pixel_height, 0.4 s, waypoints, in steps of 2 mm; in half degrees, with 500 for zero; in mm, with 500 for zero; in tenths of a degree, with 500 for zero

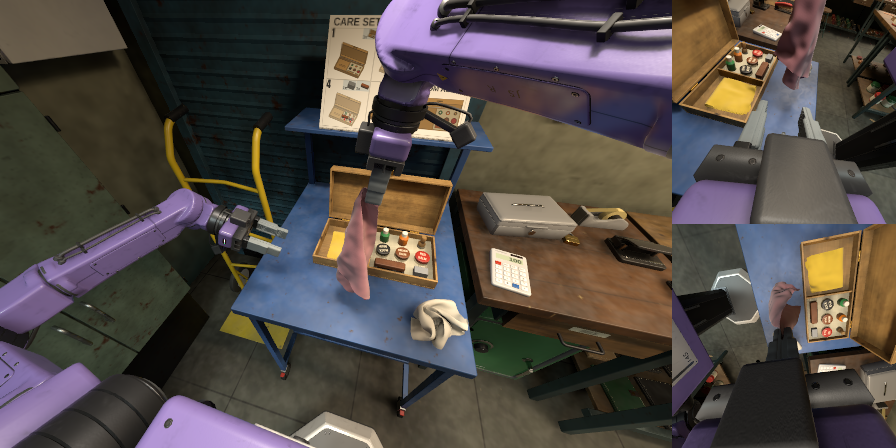R 67 235 318, -10 99 3, 22 0 97, 2. L -138 405 360, 91 39 -11, -12 0 -99, 46. Base. Camera 1412, 0 69 72, 100 0 0

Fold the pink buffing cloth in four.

R372194588500478500499 L280242503500503499500 B500500500
